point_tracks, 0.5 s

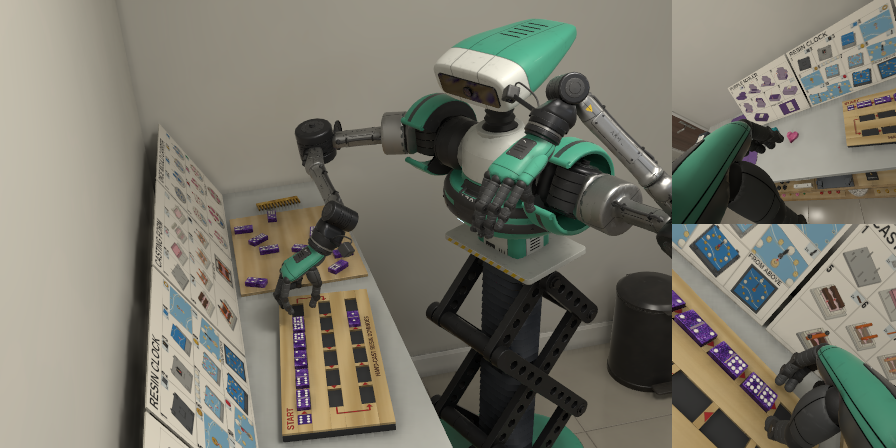R -78 180 1673, 4 89 46, -95 17 -24, 36, tips 15 21 124, 24 72 125, 7 73 125, -10 40 64, -22 39 59. L 275 -13 1224, 4 89 45, 83 -28 48, 96, tips 15 12 123, 21 -106 124, 4 -106 125, -13 -107 122, -28 -104 102. Base. Camera 992, -7 -88 -46
0: (296.4, 257.3, 1.617)
1: (312.2, 301.3, 1.680)
2: (287.8, 306.3, 1.666)
3: (0.015, 0.021, 0.124)
4: (0.024, 0.072, 0.125)
5: (0.007, 0.073, 0.125)
6: (-0.010, 0.040, 0.064)
7: (-0.022, 0.039, 0.059)
10: (508.0, 146.3, 1.170)
11: (528.6, 205.5, 1.252)
12: (477.1, 225.3, 1.196)
13: (0.015, 0.012, 0.123)
14: (0.021, -0.106, 0.124)
15: (0.004, -0.106, 0.125)
16: (-0.013, -0.107, 0.122)
17: (-0.028, -0.104, 0.102)
base: (0.000, 0.000, 0.000)

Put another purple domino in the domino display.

0: (309.7, 237.9, 1.691)
1: (320.5, 278.0, 1.765)
2: (307.3, 289.4, 1.723)
3: (0.015, 0.020, 0.124)
5: (0.006, 0.073, 0.125)
6: (-0.010, 0.040, 0.066)
7: (-0.022, 0.039, 0.060)
10: (507.9, 145.8, 1.170)
11: (528.5, 205.1, 1.252)
12: (477.0, 224.8, 1.197)
